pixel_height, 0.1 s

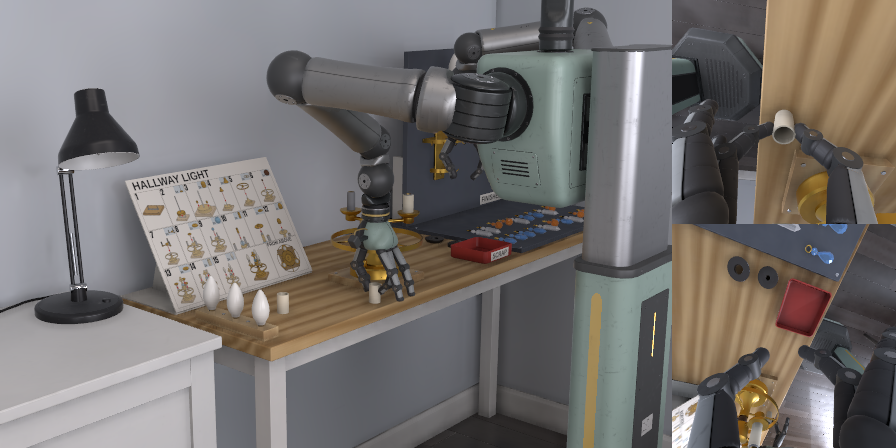R 318 416 2364, 1 100 0, 95 0 -32, 33, tips 0 -26 145, 23 103 129, 0 24 146, -23 100 132. L 82 593 1978, 0 100 1, -79 -1 62, 19, tips 0 19 145, 23 -80 144, 0 -17 146, -23 -78 145. Base. Camera 630, 0 23 97, 100 0 0

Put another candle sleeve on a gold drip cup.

R462172214500500500501t500500500i500500500m500500500r500503497 L374285037500500500486t500492497i500503501m500515495r500500500 B500500500
